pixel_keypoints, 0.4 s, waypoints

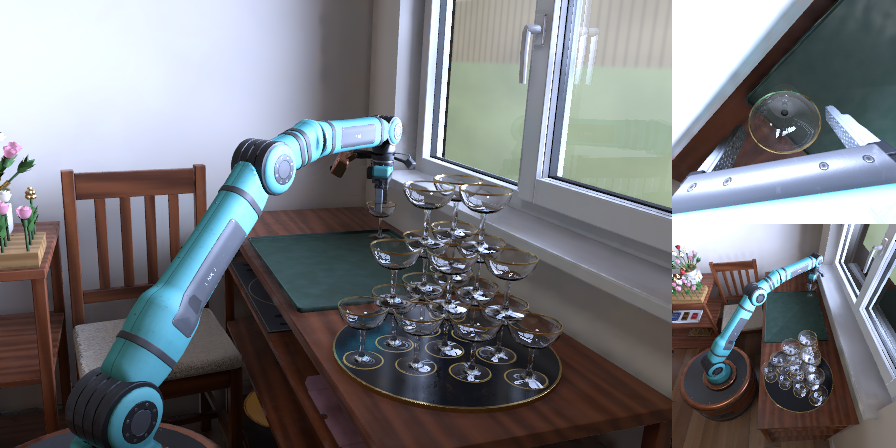R 136 -60 1948, -3 97 25, -20 24 -95, 110. Base. Camera 1295, 3 -97 -25

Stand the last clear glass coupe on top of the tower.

R546413501546465494542476508 B500500500
